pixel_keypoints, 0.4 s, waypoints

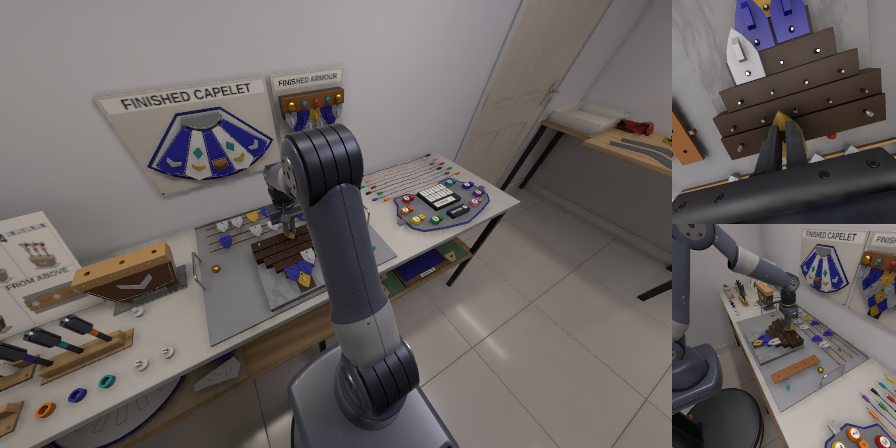R -159 24 775, -1 70 71, -88 33 -33, 8. Base. Camera 675, 0 -70 -72

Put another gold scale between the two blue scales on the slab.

R453502421460539429456542433 B500500500
